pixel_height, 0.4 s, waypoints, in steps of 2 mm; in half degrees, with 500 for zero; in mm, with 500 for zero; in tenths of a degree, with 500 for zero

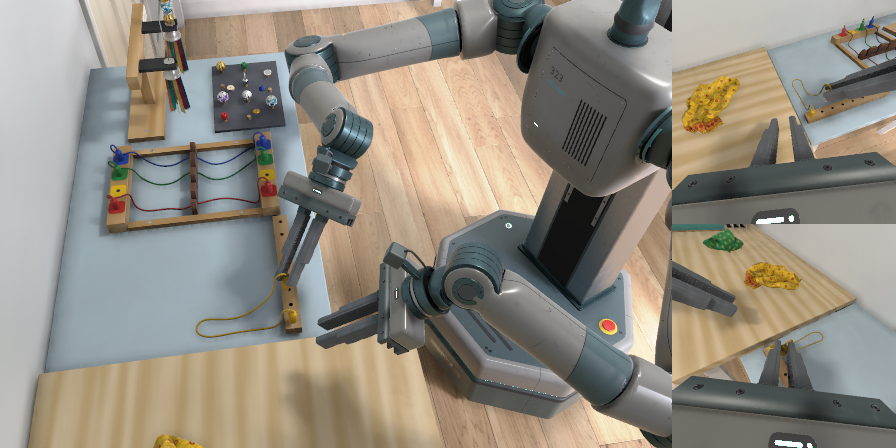R -77 868 597, -38 63 -68, -87 0 49, 12. L -8 846 479, -74 67 6, 7 0 100, 21. Base. Camera 1723, 0 77 63, 100 -1 0

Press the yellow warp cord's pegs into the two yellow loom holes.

R239217462500521500488 L317300434
